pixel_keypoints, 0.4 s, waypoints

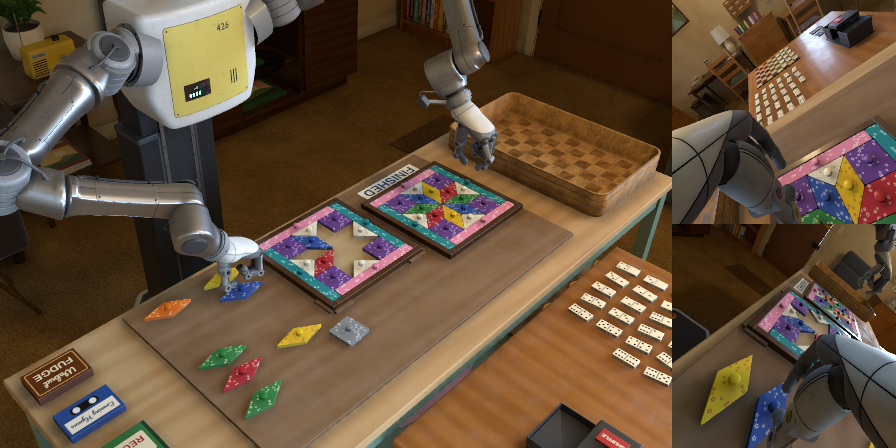R -202 124 1589, 1 80 60, 71 -42 56, 11, tips 17 32 122, 18 70 123, 7 47 80, -11 44 71. L 318 -137 1765, 0 80 60, -76 -39 52, 11, tips 17 -32 122, 18 -70 124, 7 -47 80, -11 -44 71. Base. Camera 1092, 0 -80 -60

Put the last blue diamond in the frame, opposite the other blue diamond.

R401528506401597507410589505t501505500i501495500m500500500r500500500 L639345500627408501639416499t500500500i500499500m500500500r500500499 B500500500
